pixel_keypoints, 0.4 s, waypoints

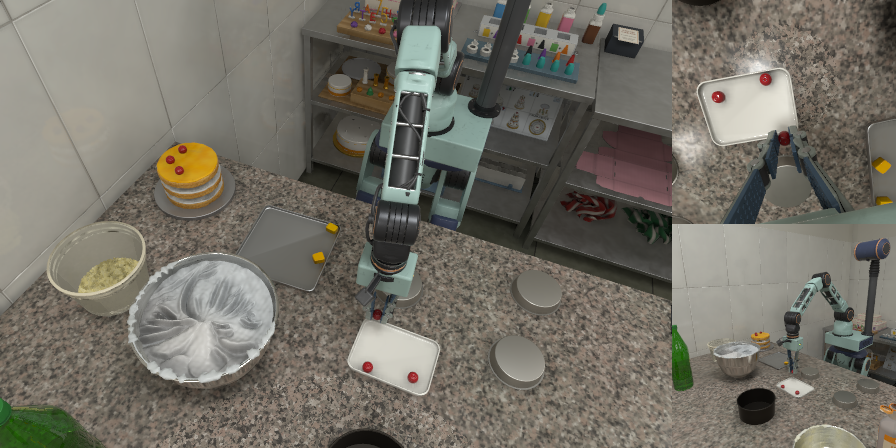R 85 178 958, -4 64 77, -96 -25 16, 18. Base. Camera 1784, 3 -65 -76

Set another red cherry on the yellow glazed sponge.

R490507545497564541483558540 B500500500
